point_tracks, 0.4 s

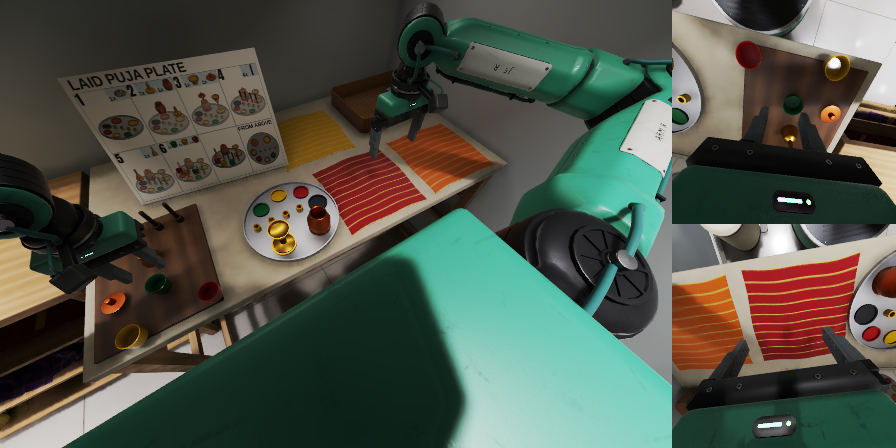R 140 -196 545, 0 54 84, -85 44 -29, 110. L -357 83 411, 0 54 84, -85 44 -28, 45. Base. Head -32 57. Camera 1259, 0 -54 -84
0: (405.6, 91.1, 0.444)
1: (412.5, 133.6, 0.563)
2: (371.0, 151.6, 0.526)
10: (77.3, 236.0, 0.310)
11: (120.8, 277.0, 0.402)
12: (159.5, 259.5, 0.421)
base: (0.000, 0.000, 0.000)
head: (-0.555, 0.996)

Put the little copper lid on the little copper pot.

0: (405.6, 91.1, 0.444)
1: (412.5, 133.6, 0.563)
2: (371.0, 151.7, 0.526)
10: (24.6, 261.5, 0.310)
11: (82.6, 295.7, 0.403)
12: (118.8, 279.4, 0.419)
